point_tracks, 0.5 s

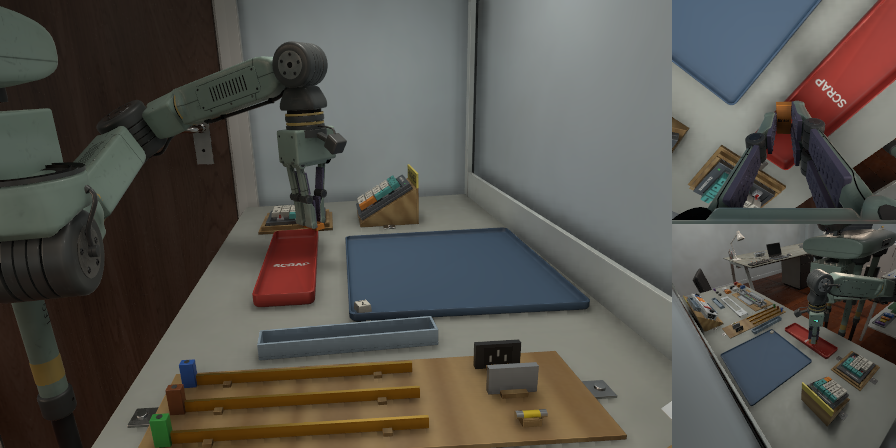R -41 -16 815, 6 96 29, -74 24 -63, 16. Base. Camera 288, -6 -96 -29
0: (305.9, 143.8, 0.780)
1: (319.4, 211.2, 0.826)
2: (303.5, 215.9, 0.803)
base: (0.000, 0.000, 0.000)

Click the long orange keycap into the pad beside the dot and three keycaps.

0: (279.6, 139.2, 0.890)
1: (287.0, 199.5, 0.934)
2: (283.9, 202.1, 0.916)
